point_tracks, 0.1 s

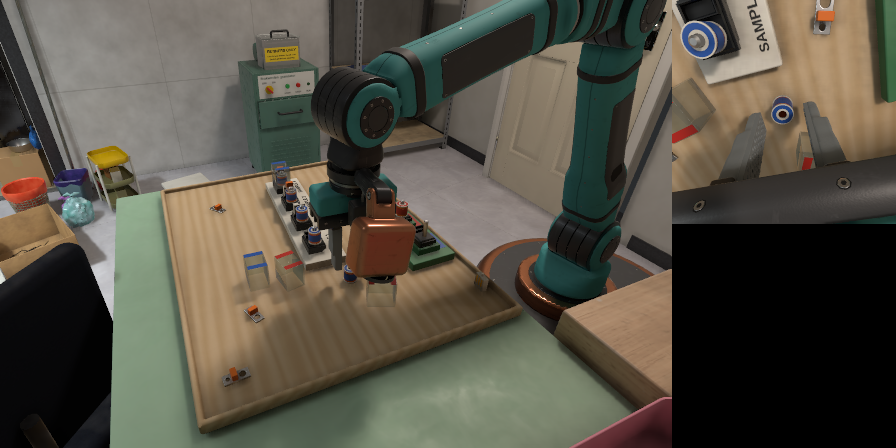R 23 50 617, 0 84 54, 95 -18 27, 36. Camera 1263, 0 -84 -54
0: (352.1, 184.3, 0.552)
1: (332.8, 260.1, 0.609)
2: (367.9, 252.6, 0.624)

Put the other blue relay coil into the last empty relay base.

0: (351.8, 185.8, 0.552)
1: (332.4, 261.5, 0.609)
2: (367.4, 254.1, 0.624)
